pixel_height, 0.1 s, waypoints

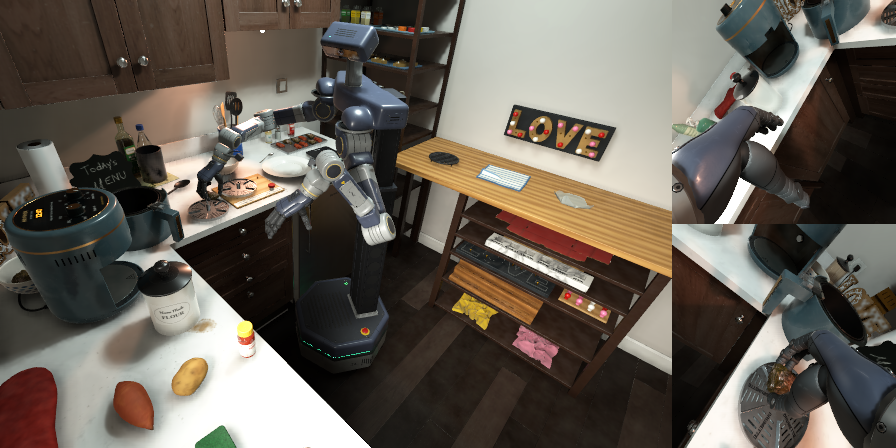R -460 712 1216, -1 100 -2, -69 -2 -73, 38, tips 15 17 125, 24 70 126, 6 70 125, -10 43 58, -22 42 52. L -110 607 860, 0 100 0, 97 0 25, 96, tips 15 12 123, 21 -106 124, 4 -106 125, -13 -107 122, -28 -104 102. Base. Camera 818, 3 56 83, 100 -5 0

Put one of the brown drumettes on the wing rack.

R213204060500502501486t501508499i499495499m500497499r501500499l500500499 L289228210500500500500 B500500500
